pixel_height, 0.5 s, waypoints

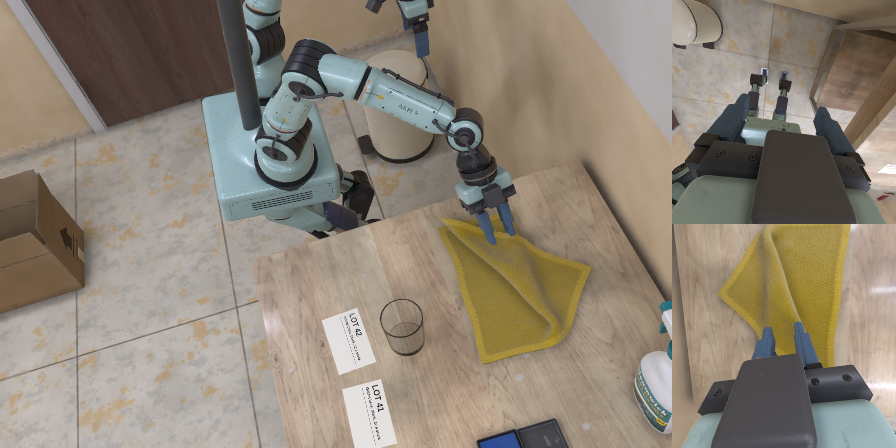R 90 1175 802, 21 88 -44, -93 3 -38, 30. L -30 1100 1313, 0 100 0, 23 0 -97, 94. Camera 1267, -16 79 59, 98 19 0

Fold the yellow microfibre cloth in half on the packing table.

R574251086488426494500
